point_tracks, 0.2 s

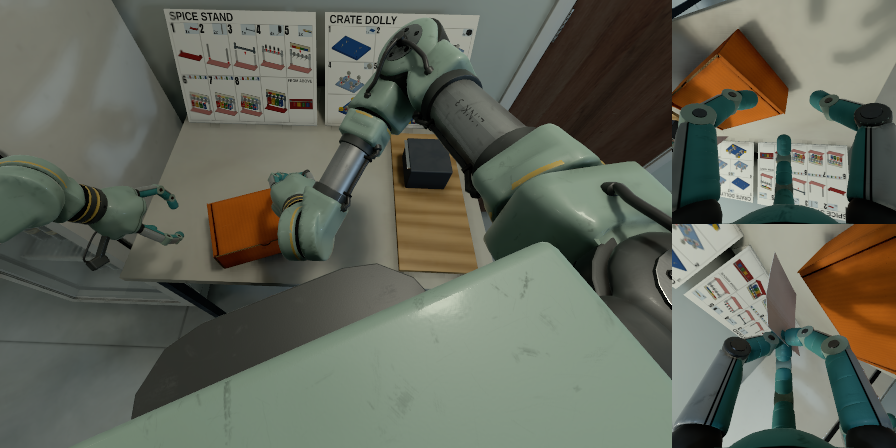R -101 -95 631, -25 -46 85, -84 55 5, 0, tips 0 -6 146, 7 4 145, -6 3 146. L -354 -2 610, 22 17 96, -93 33 16, 61, tips 0 38 147, 34 -20 146, -33 -19 146. Base. Head -23 60. Camera 676, 0 -49 -87
0: (295.9, 201.1, 0.529)
1: (291.9, 176.3, 0.630)
2: (284.3, 181.4, 0.631)
3: (0.000, -0.006, 0.146)
4: (0.007, 0.004, 0.145)
5: (-0.006, 0.003, 0.146)
10: (109.9, 209.7, 0.495)
11: (149.1, 228.2, 0.616)
12: (181.7, 215.4, 0.604)
13: (0.000, 0.038, 0.147)
14: (0.034, -0.020, 0.146)
15: (-0.033, -0.019, 0.146)
base: (0.000, 0.000, 0.000)
head: (-0.394, 1.052)

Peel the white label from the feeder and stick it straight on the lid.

0: (284.4, 213.1, 0.522)
1: (266.1, 188.7, 0.615)
2: (257.2, 198.6, 0.613)
3: (0.000, 0.010, 0.137)
4: (-0.009, -0.006, 0.134)
5: (0.014, -0.008, 0.132)
10: (109.8, 209.7, 0.494)
11: (149.1, 228.2, 0.616)
12: (181.6, 215.4, 0.603)
14: (0.033, -0.019, 0.146)
head: (-0.392, 1.052)
